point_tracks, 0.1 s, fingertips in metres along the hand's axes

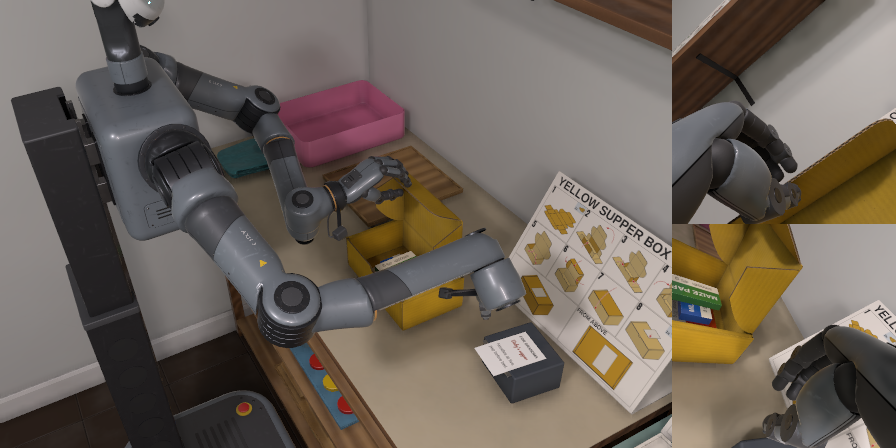R 294 156 1364, 10 68 73, 22 -73 65, 25, tips 17 26 124, 25 68 125, 6 68 125, -14 68 121. L 137 -79 1480, 78 15 60, -42 84 34, 10, tips 16 -33 123, 25 -60 124, 6 -61 125, -14 -61 121. Base. Camera 1123, -6 -79 -61
0: (489.8, 264.0, 1.277)
1: (485.0, 312.5, 1.350)
2: (486.9, 294.0, 1.379)
3 thumb: (0.017, 0.026, 0.124)
4 index: (0.025, 0.068, 0.125)
5 middle: (0.006, 0.068, 0.125)
6 ring: (-0.014, 0.068, 0.121)
10: (356.4, 174.6, 1.408)
11: (396.6, 191.8, 1.486)
12: (403.1, 179.5, 1.475)
13 thumb: (0.016, -0.033, 0.123)
14 index: (0.025, -0.060, 0.124)
15 middle: (0.006, -0.061, 0.125)
16 ring: (-0.014, -0.061, 0.121)
base: (0.000, 0.000, 0.000)

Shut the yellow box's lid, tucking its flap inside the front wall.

0: (489.6, 263.8, 1.277)
1: (484.8, 312.4, 1.350)
2: (486.8, 293.8, 1.379)
5 middle: (0.006, 0.069, 0.125)
6 ring: (-0.015, 0.068, 0.121)
10: (352.3, 164.6, 1.389)
11: (386.3, 193.2, 1.474)
12: (401.5, 168.7, 1.457)
13 thumb: (0.017, -0.015, 0.124)
14 index: (0.027, -0.077, 0.125)
15 middle: (0.006, -0.077, 0.125)
16 ring: (-0.015, -0.074, 0.121)
